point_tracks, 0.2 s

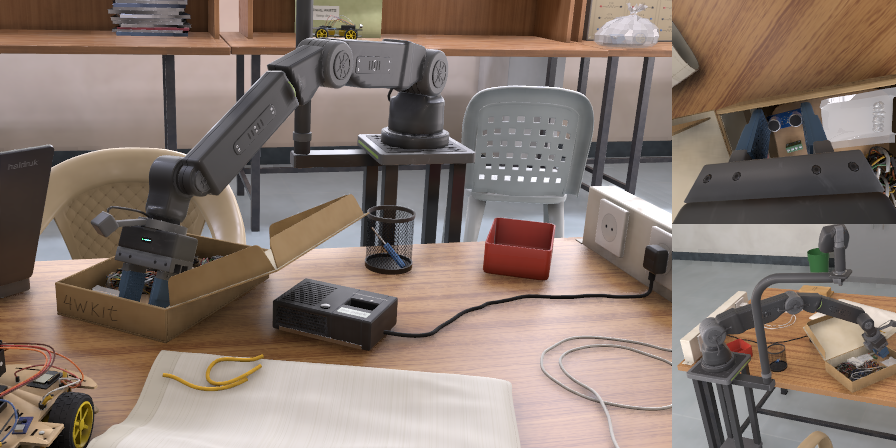R -268 111 1147, -22 97 -9, -89 -16 42, 41. Camera 1249, 3 -95 -31
0: (162.9, 218.7, 1.158)
1: (160.3, 306.6, 1.135)
2: (125.8, 297.9, 1.160)

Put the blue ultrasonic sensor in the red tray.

0: (163.1, 214.9, 1.156)
1: (158.8, 302.4, 1.134)
2: (127.5, 294.6, 1.157)
